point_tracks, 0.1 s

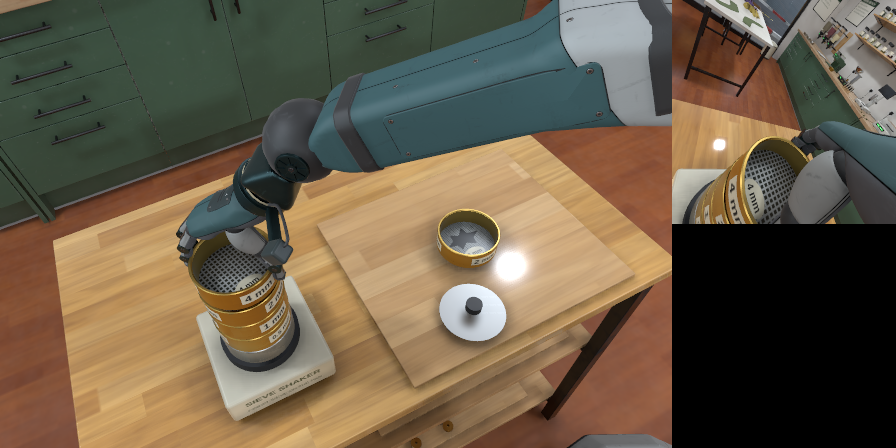R -127 51 633, 8 64 76, -96 -15 22, 96, tips 15 -11 122, 21 108 122, 4 105 126. Base. Camera 763, -7 -64 -77
0: (208.6, 199.2, 0.541)
1: (277.4, 271.4, 0.620)
2: (192.5, 256.2, 0.646)
3: (0.015, -0.011, 0.122)
4: (0.021, 0.108, 0.122)
5: (0.004, 0.105, 0.126)
base: (0.000, 0.000, 0.000)

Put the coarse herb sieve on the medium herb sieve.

0: (210.6, 202.1, 0.546)
1: (275.2, 272.9, 0.626)
2: (197.3, 258.9, 0.649)
3: (0.013, 0.001, 0.124)
4: (0.020, 0.100, 0.124)
5: (0.004, 0.096, 0.127)
